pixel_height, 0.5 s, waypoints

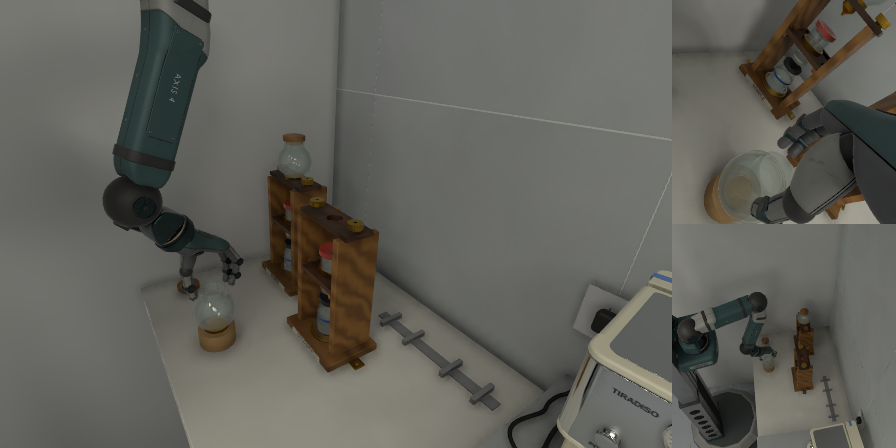R -225 406 594, 0 100 0, 64 0 77, 60, tips 15 9 124, 21 85 125, 4 85 125. Base. Camera 540, 2 41 91, 100 -4 0

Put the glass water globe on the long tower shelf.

R211288125500500500483t500508500i500490500m500490500 B500500500
